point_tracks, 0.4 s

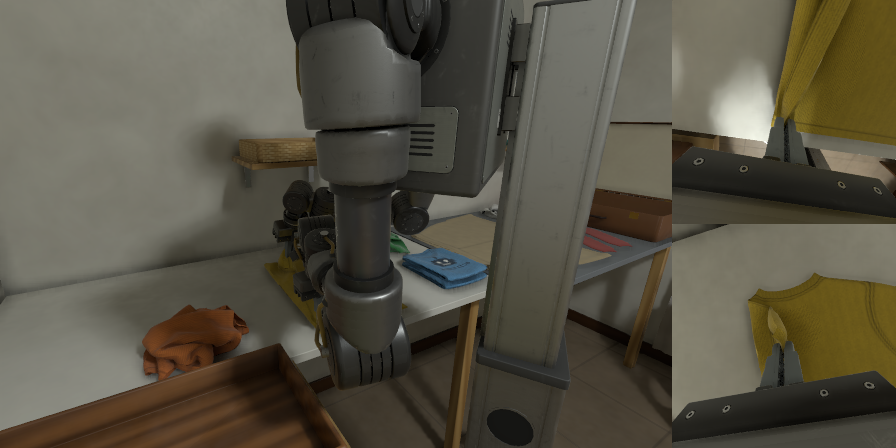R -141 91 1067, -19 79 58, 87 -14 47, 4. L -29 214 798, 5 94 35, 87 -21 44, 3. Base. Camera 1234, 0 -96 -29
0: (293.6, 221.6, 0.998)
1: (285.3, 253.4, 1.062)
2: (292.6, 252.0, 1.073)
10: (318.8, 269.9, 0.756)
11: (326.8, 314.9, 0.803)
12: (317.7, 318.2, 0.792)
base: (0.000, 0.000, 0.000)

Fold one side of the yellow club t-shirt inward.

0: (302.6, 232.3, 1.021)
1: (294.5, 262.6, 1.086)
2: (300.6, 261.4, 1.096)
10: (320.4, 273.5, 0.760)
11: (328.4, 317.7, 0.807)
12: (320.4, 320.8, 0.798)
